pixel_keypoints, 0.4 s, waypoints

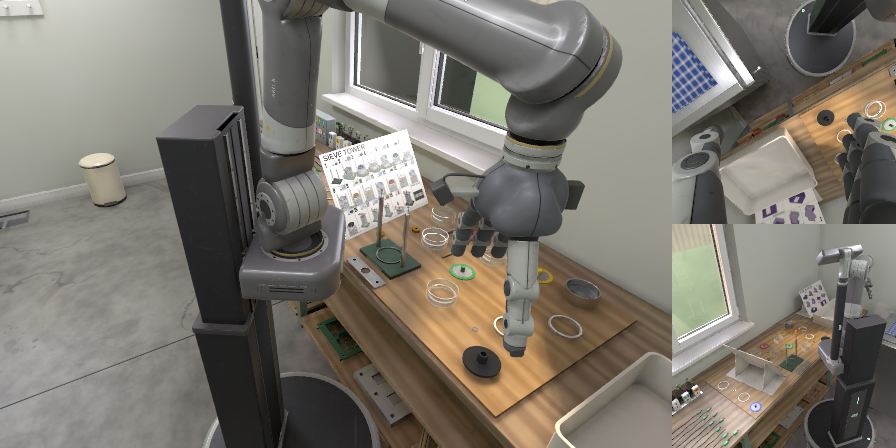R 212 80 528, 0 85 53, 7 -53 84, 152, tips 0 -92 176, 30 90 178, 0 90 178, -30 90 178. Base. Camera 780, 0 -85 -53

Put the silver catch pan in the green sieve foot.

R678471500676661500642532500 B516501587
